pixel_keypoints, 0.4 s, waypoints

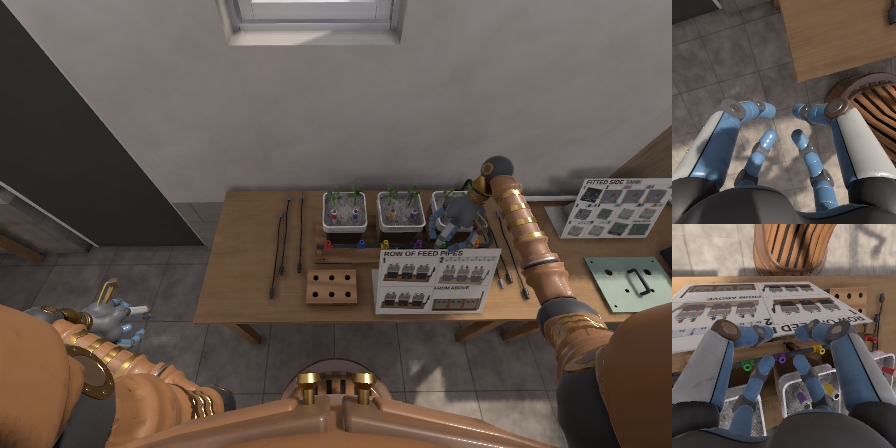R 365 58 954, -30 74 60, -68 -61 41, 50, tips 0 -35 179, 35 0 179, 0 34 179, -35 0 179. L -622 306 867, 6 31 95, 85 -51 11, 40, tips 0 30 179, 30 0 179, 0 -30 179, -30 0 179. Base. Head 0 57. Camera 1115, 0 -54 -84

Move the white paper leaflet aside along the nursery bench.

R623501518610547520598532513t500509500i491500500m500490500r510500500 L267647500310636501290654499t500500500i500500500m500500500r500500500 B500500500
